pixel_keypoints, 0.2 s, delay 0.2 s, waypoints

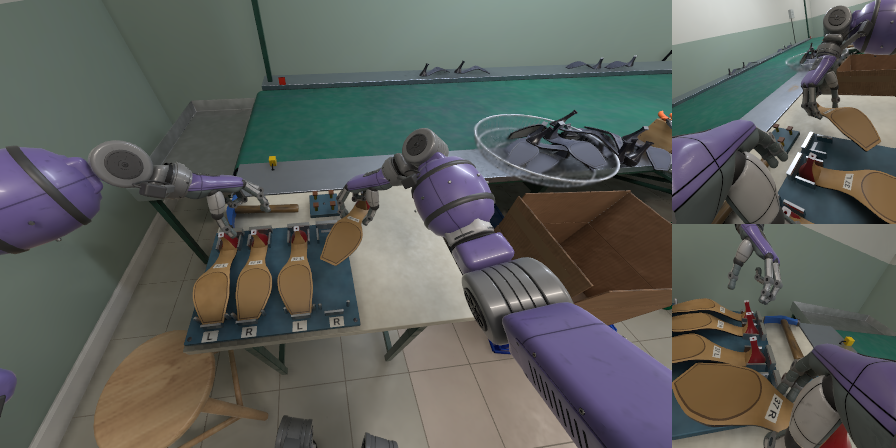R 48 -20 574, -14 79 59, -89 -36 27, 43, tips 15 17 124, 24 76 125, 7 75 125, -10 42 56. L -195 -11 500, 30 73 61, -61 64 -47, 76, tips 15 -1 124, 24 -92 125, 6 -92 125, -10 -40 66. Base. Head 10 50. Camera 510, 0 -64 -77

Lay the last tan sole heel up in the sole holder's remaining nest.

R512437454516508465497503443t501511498i500493499m500496499r500500501 L379421502394514499429471505t500500500i500500500m500500500r500500500 B500500500 E496500
